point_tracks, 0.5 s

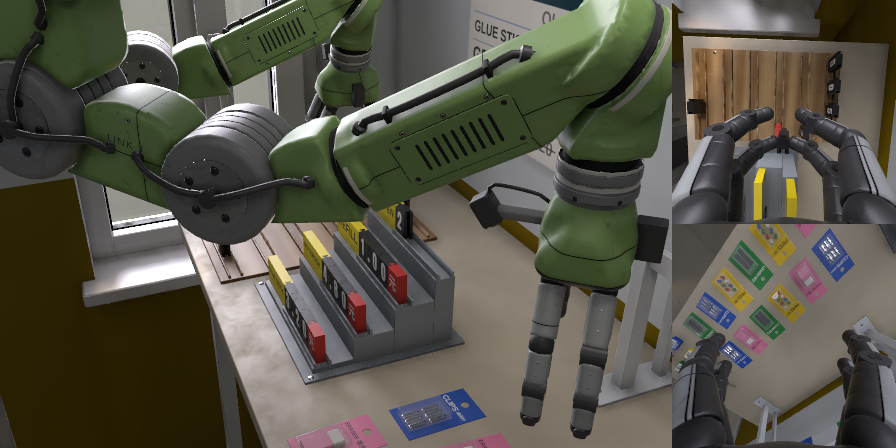R 193 110 598, 2 89 46, 39 -43 81, 126, tips 18 -74 147, 18 74 147, -18 74 147, -18 -74 147. L 9 -129 1153, -8 72 69, 94 -19 30, 22, tips 19 19 146, 18 -19 147, -18 -13 144, -18 12 144. Base. Camera 1429, -2 -89 -46
0: (588.2, 227.1, 0.543)
1: (555.7, 411.9, 0.539)
2: (578.1, 308.5, 0.658)
3: (0.018, -0.074, 0.147)
4: (0.018, 0.074, 0.147)
5: (-0.018, 0.074, 0.147)
6: (-0.018, -0.074, 0.147)
10: (347.1, 78.4, 1.070)
11: (352.8, 140.5, 1.160)
12: (328.1, 144.7, 1.147)
13: (0.019, 0.019, 0.146)
14: (0.018, -0.019, 0.147)
15: (-0.018, -0.013, 0.144)
16: (-0.018, 0.012, 0.144)
base: (0.000, 0.000, 0.000)

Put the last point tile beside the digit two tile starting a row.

0: (588.1, 227.2, 0.543)
1: (555.5, 412.0, 0.539)
2: (578.0, 308.5, 0.658)
10: (384.0, 73.3, 0.960)
11: (387.0, 142.8, 1.049)
12: (360.1, 147.2, 1.037)
15: (-0.018, 0.003, 0.137)
16: (-0.018, -0.003, 0.137)
